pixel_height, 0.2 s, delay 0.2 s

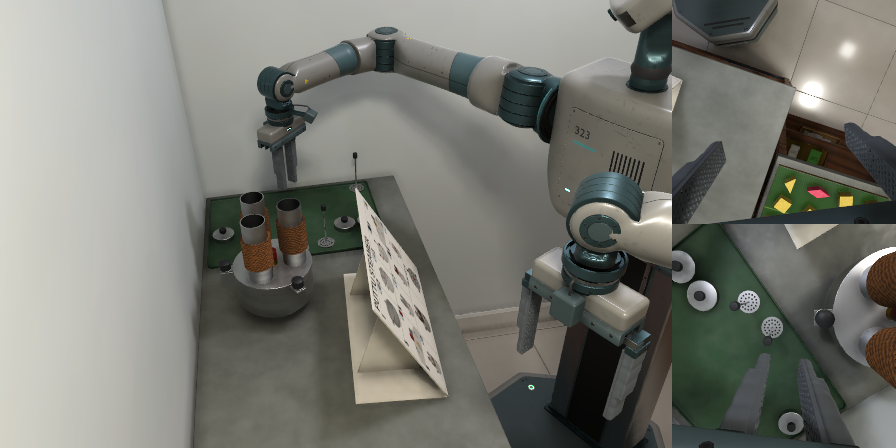R -168 811 1347, -1 100 0, -58 0 -82, 30. L 271 651 555, 0 100 0, 58 0 -82, 128. Base. Camera 1050, -3 58 82, 100 5 0

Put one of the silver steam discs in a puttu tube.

R294200162500500500500 L566373399500500500500 B500500500
